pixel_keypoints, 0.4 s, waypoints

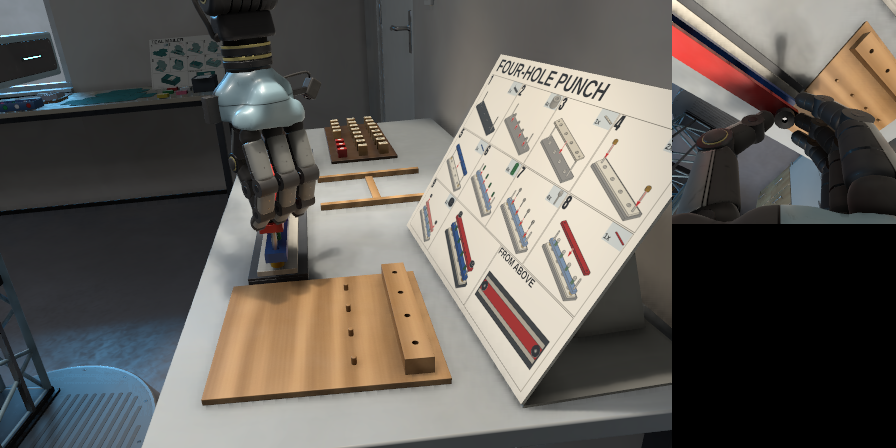R -91 -28 689, 8 91 40, 60 28 -75, 27, tips 0 -26 175, 30 23 178, 0 24 178, -30 23 178. Base. Camera 360, -8 -91 -40

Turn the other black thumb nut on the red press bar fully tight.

R418335501427463491437471511t500522491i500490496m500489496r500490496
